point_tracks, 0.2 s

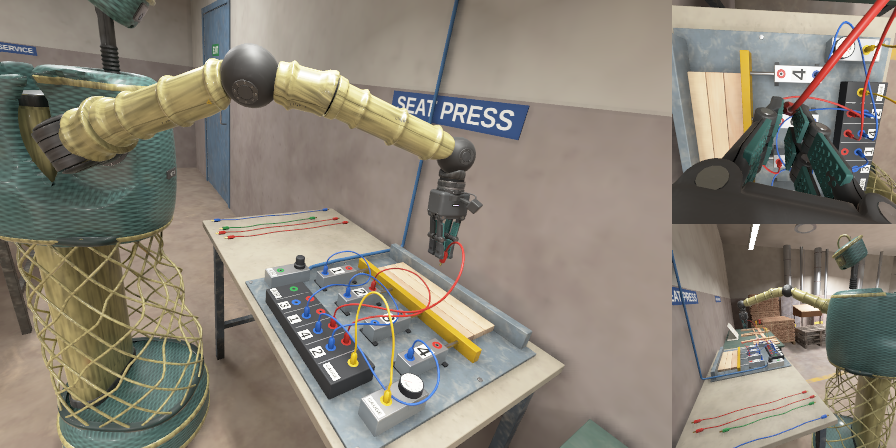R 263 63 829, -8 97 24, -95 0 -31, 14. Base. Camera 649, 12 -92 -38
0: (447.4, 201.1, 0.800)
1: (445.5, 248.0, 0.834)
2: (434.0, 248.3, 0.824)
base: (0.000, 0.000, 0.000)

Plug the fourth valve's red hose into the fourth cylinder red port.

0: (457.0, 214.9, 0.777)
1: (455.3, 263.9, 0.799)
2: (448.3, 264.3, 0.793)
